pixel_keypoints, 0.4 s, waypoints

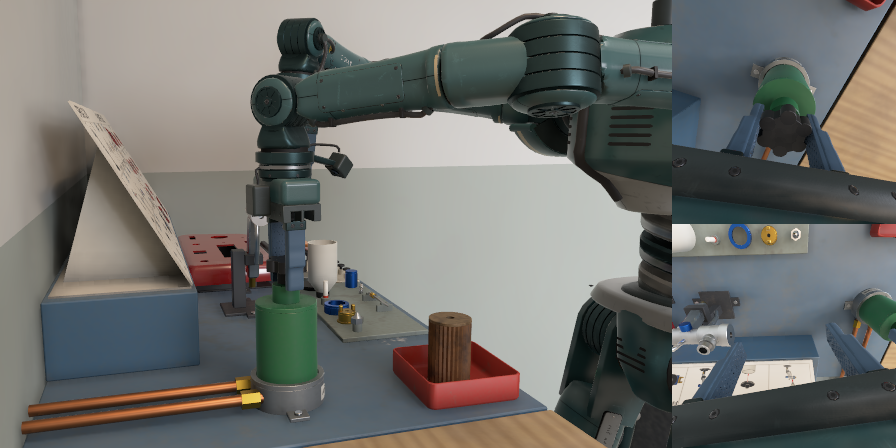R -72 -82 1008, -9 99 10, 48 13 -87, 89. L -61 63 777, 0 99 15, 42 13 -90, 44. Base. Camera 1216, 0 -99 -15

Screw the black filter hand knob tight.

R460308500440419500469425500 L448430500459587492441566508 B500500500
